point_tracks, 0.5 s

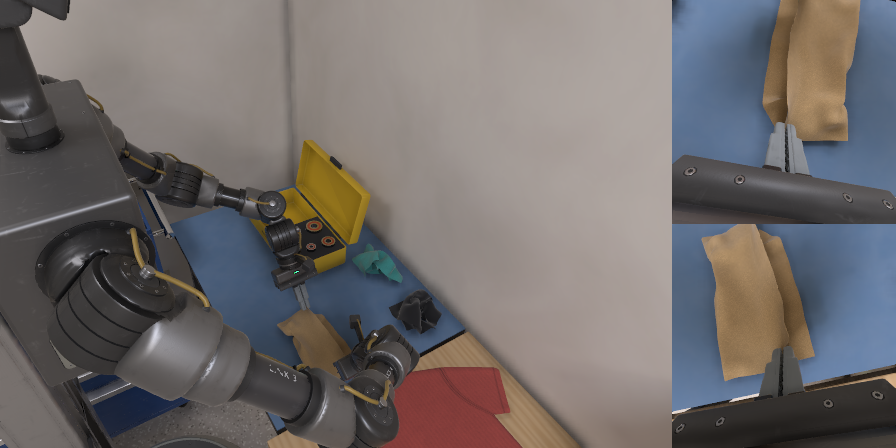R 33 345 1192, -23 38 90, 86 -35 37, 2. L -86 220 1333, 27 92 30, -86 36 -35, 2. Base. Camera 1072, 3 -76 -65
0: (362.3, 358.1, 1.084)
1: (344.8, 366.6, 1.188)
2: (352.5, 362.5, 1.196)
10: (290.7, 264.2, 1.298)
11: (300.1, 305.1, 1.329)
12: (307.1, 301.8, 1.337)
base: (0.000, 0.000, 0.000)

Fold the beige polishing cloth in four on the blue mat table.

0: (371.5, 353.7, 1.103)
1: (352.0, 364.6, 1.204)
2: (360.8, 360.0, 1.214)
10: (301.0, 263.2, 1.315)
11: (308.3, 303.9, 1.346)
12: (314.7, 301.1, 1.354)
